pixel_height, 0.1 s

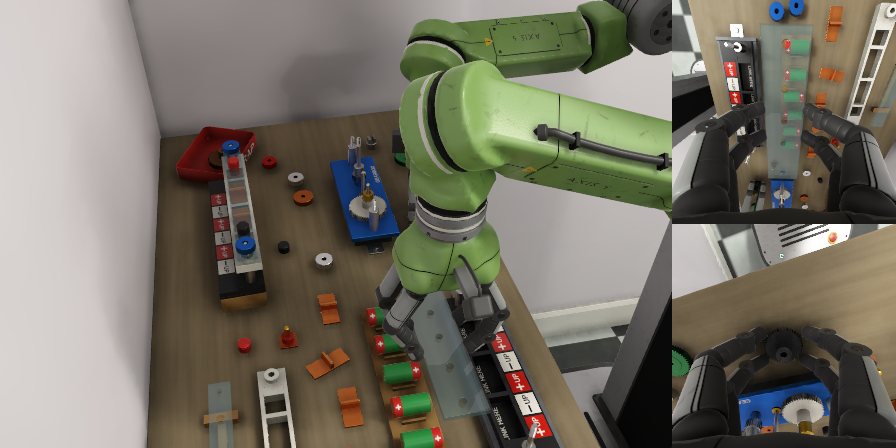R 116 661 790, 0 100 -1, -8 0 -100, 38, tips 19 -27 146, 18 27 147, -18 27 146, -18 -27 146. L 87 533 440, 0 100 1, -99 1 -17, 38, tips 18 27 146, 18 -27 146, -18 -27 146, -18 27 146. Base. Camera 683, -2 66 75, 100 3 0

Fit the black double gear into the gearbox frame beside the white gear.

R424206022500500500492t500504500i500495500m500496500r500505500 L437331150500500500485t500486496i500521493m500521493r500479494 B500500500
